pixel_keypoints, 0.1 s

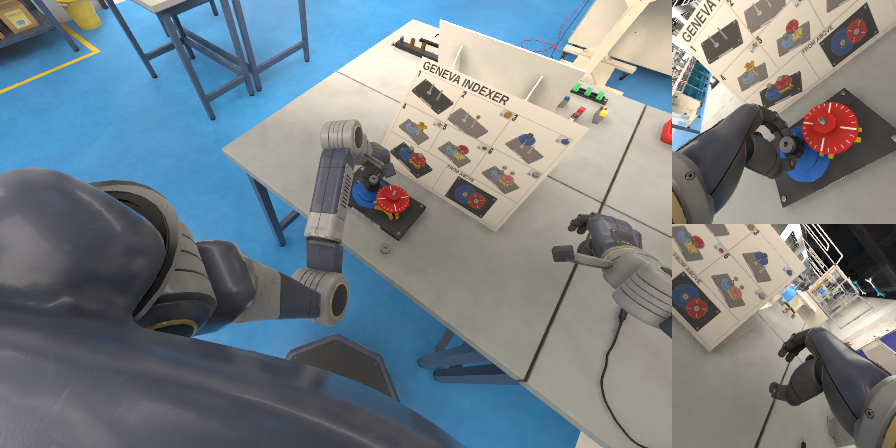R 518 38 583, 23 24 94, 39 -91 13, 43, tips 15 18 124, 24 76 125, 6 76 125, -10 40 66, -22 39 60. L 101 -124 736, 0 51 86, -69 63 -37, 32, tips 14 -23 124, 24 -70 125, 7 -71 125, -10 -40 64, -22 -40 58. Camera 661, 0 -50 -87

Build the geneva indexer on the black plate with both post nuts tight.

R777507500732543501739507499t500501500i500499500m500500500r500500500l500500500 L543382500534443493539419507t500500500i500500500m500500500r500500501l500500500
